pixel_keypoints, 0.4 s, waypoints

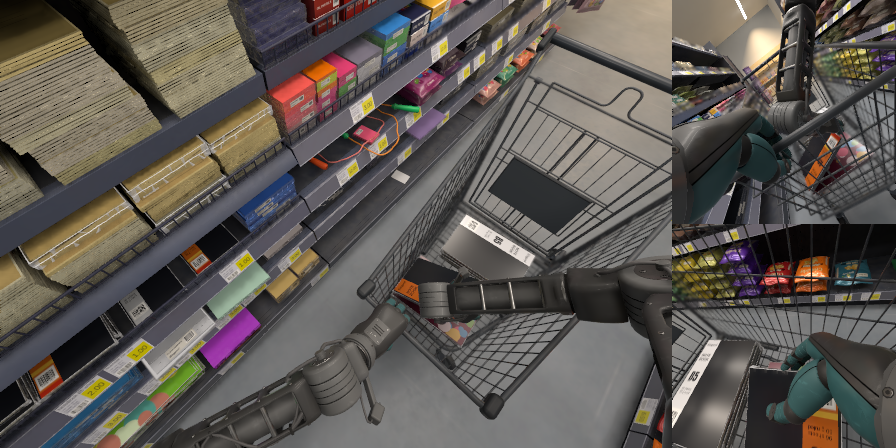R 347 185 849, 24 -24 94, 70 71 0, 58, tips 17 20 125, 21 88 128, 4 97 126, -13 93 123. L 119 218 653, 23 26 94, -65 76 -5, 0, tips 16 -49 121, 21 -63 125, 4 -64 125, -13 -65 121. Base. Head -20 60. Camera 1356, 0 -50 -87

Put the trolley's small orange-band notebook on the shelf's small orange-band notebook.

R629630504613583503630610504t500502500i499519495m501481498r502494497 L550658499552659499558648499t504478488i499516494m500510496r501504499 B500500500
